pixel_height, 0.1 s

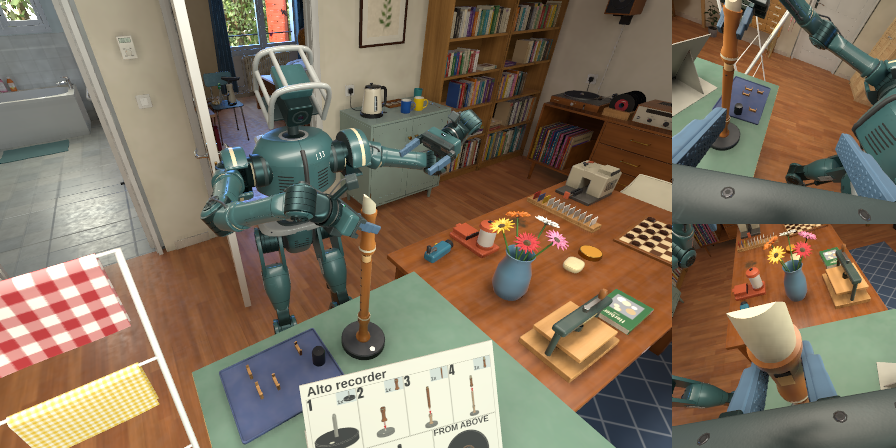R 72 475 686, 71 56 42, 51 0 -86, 31. L 230 437 954, -80 37 -48, -55 -10 83, 110. Base. Camera 908, -1 57 82, 100 2 0

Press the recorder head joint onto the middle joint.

R368227423500499500469 L416160471 B500500500
